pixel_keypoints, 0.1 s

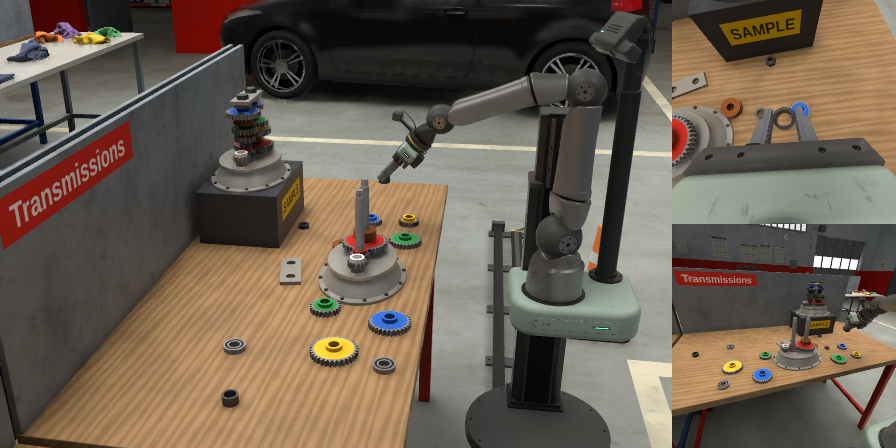R 132 -135 2093, -63 61 47, 29 -38 88, 30. Camera 863, -2 -92 -39

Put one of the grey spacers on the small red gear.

R575374475543420482545418469
